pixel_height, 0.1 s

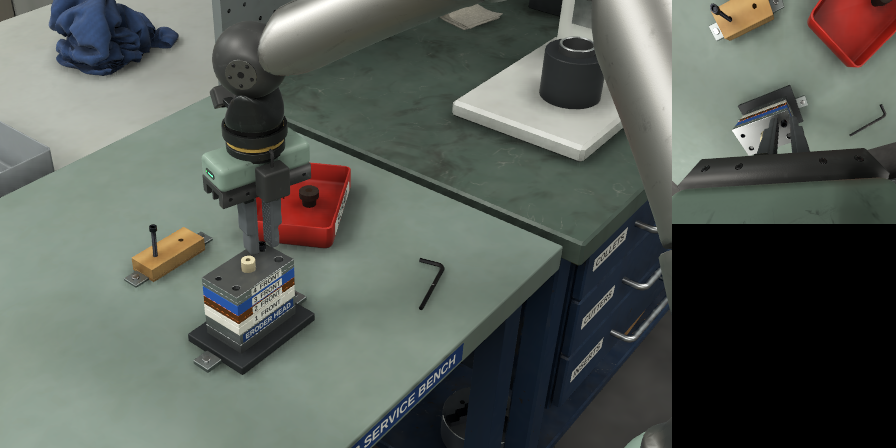R -86 630 866, 0 100 0, 83 0 55, 15. Camera 741, 0 58 82, 100 0 0

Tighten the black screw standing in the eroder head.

R260237111500499500500
